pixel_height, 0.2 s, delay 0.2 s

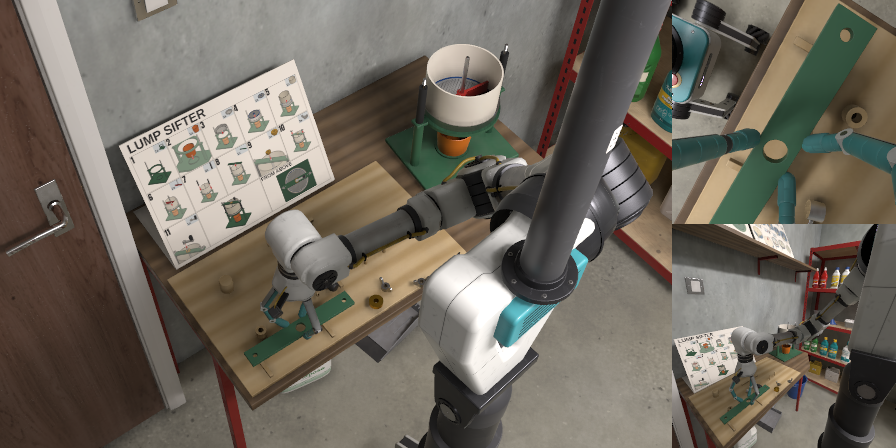R -67 1471 830, 0 100 0, -58 0 81, 36, tips 0 -29 199, 18 13 198, -18 13 198. Base. Camera 1543, 0 81 59, 100 0 0

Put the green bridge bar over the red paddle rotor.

R326271129500502499485t500512498i497491498m502490498 B500500500
